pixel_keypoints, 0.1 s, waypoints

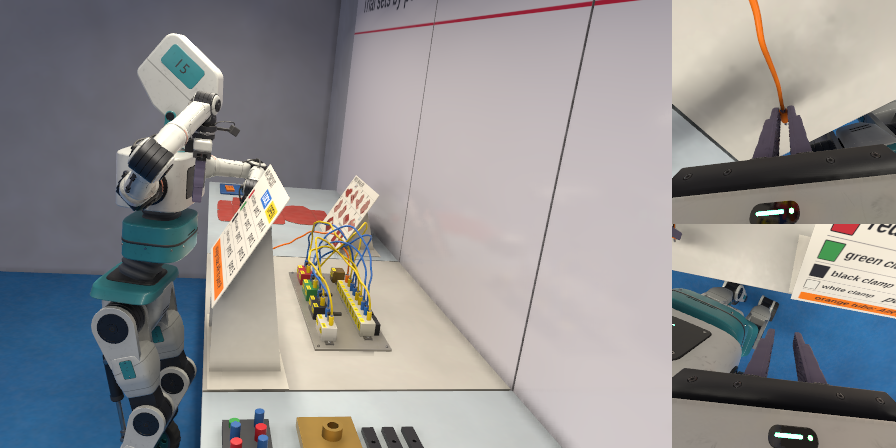R -390 -78 1678, -16 96 24, 23 28 -93, 32. L -345 118 2153, -21 94 27, -23 22 -95, 13. Base. Camera 752, 11 -96 -25

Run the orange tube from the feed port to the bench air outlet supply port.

R365394500361454500361460500 L413492497405539500408538495
